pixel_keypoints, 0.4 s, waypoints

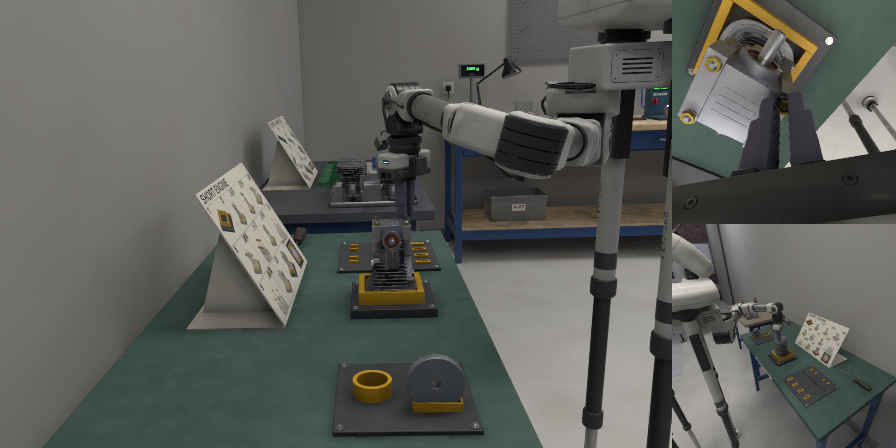R 142 -27 1277, 4 97 24, 73 -19 66, 9. Base. Camera 1290, -4 -97 -23

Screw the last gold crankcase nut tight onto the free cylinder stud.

R567395501561484499573479501 B500500500
